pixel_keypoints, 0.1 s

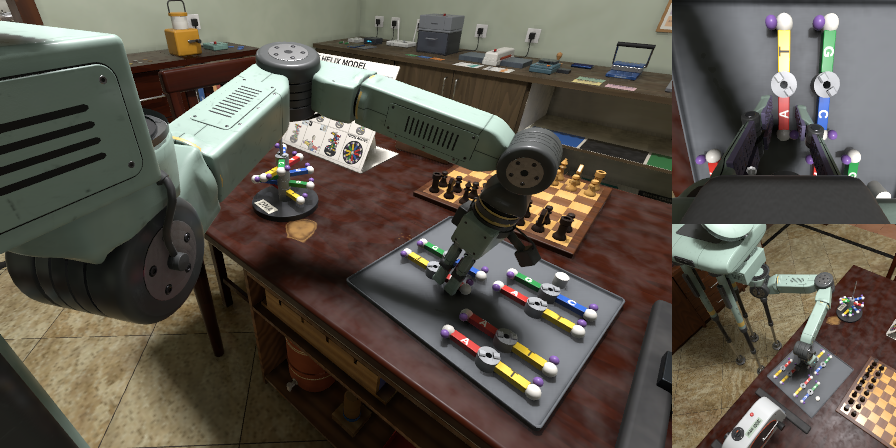R 208 89 639, -17 69 70, 75 -37 54, 29. Base. Camera 461, 1 -83 -56

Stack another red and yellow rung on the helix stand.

R647504501613577513619570489 B500500500
